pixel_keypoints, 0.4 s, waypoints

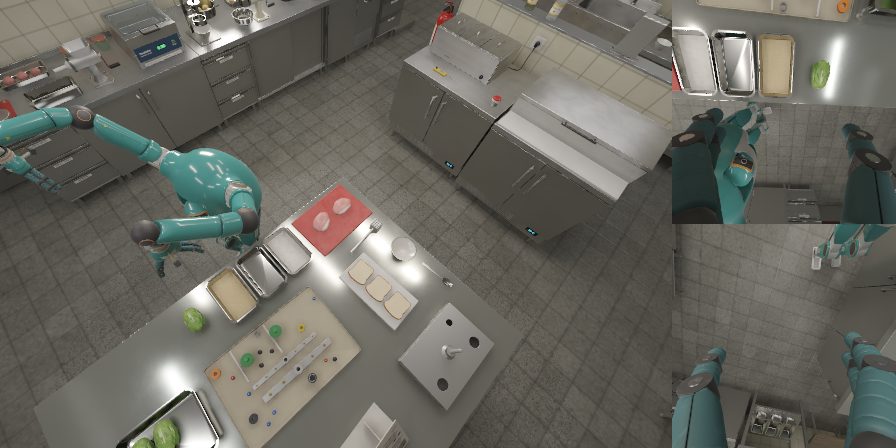R -1208 -173 1149, -5 46 89, 90 41 -16, 126, tips 0 -75 146, 12 74 147, -12 74 147. L -557 133 1007, -5 46 89, -73 59 -35, 126, tips 0 75 145, 12 -74 147, -12 -74 147. Base. Camera 1444, 5 -46 -89

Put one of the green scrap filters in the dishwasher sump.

R179408500 L361563501362606494386552508 B500500500
